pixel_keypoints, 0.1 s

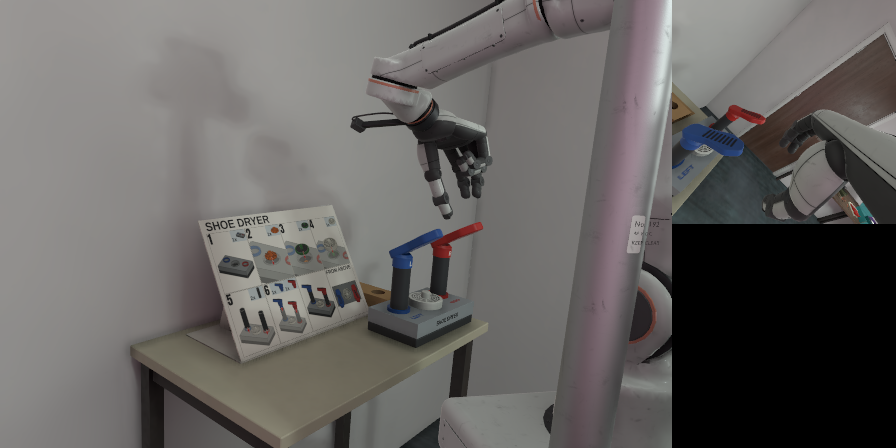R 244 -51 1055, 32 92 22, 59 -38 71, 90, tips 21 11 177, 34 122 178, 9 122 178, -14 57 94, -30 55 85. Camera 481, 6 -98 -19

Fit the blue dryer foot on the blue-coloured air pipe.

R606372495611471496634445493t500500500i500499500m500500500r500500500l500500500
